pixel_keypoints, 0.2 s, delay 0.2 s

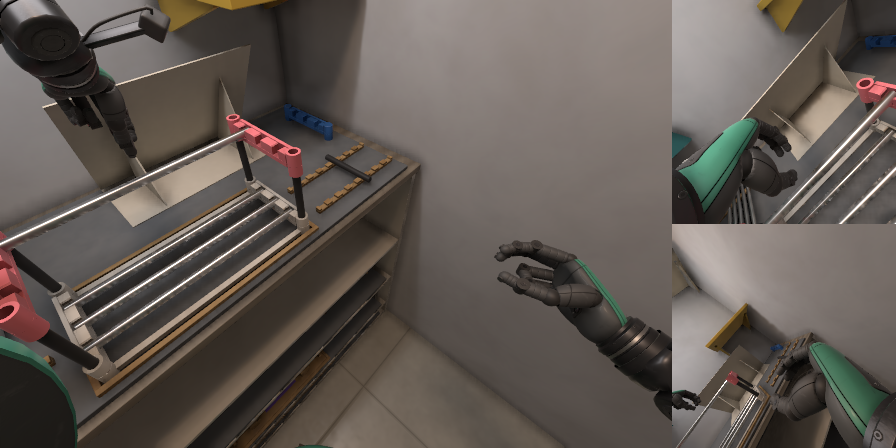R 244 59 428, -95 -23 23, 33 -69 64, 27, tips 15 26 124, 24 68 126, 6 68 126, -10 40 66, -21 40 59. L -324 -128 470, -4 68 74, 55 63 -55, 27, tips 15 -26 125, 23 -68 126, 6 -68 126, -10 -40 62, -22 -40 57. Base. Head 14 43. Camera 500, -2 -69 -73

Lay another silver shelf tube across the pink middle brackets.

R767596500t500500500i500500500m501500500r500500500l499500499 L262303642295414628299385628t500500500i500500500m500500500r500500503l500500502 B500500500
